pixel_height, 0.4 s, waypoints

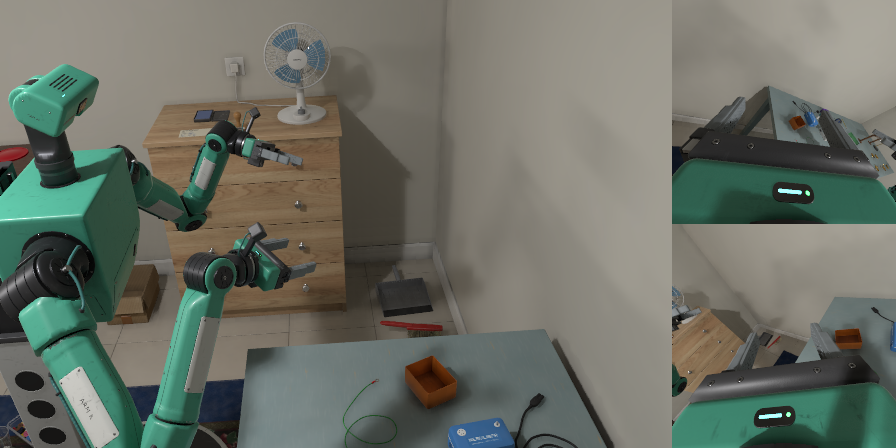R -109 666 997, 66 30 69, 66 21 -73, 76. L -148 670 1458, 92 22 -33, -21 -43 -88, 110. Camera 1068, -2 51 86, 100 4 0

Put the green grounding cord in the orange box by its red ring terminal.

R313292302488501504489 L291159398500500500500
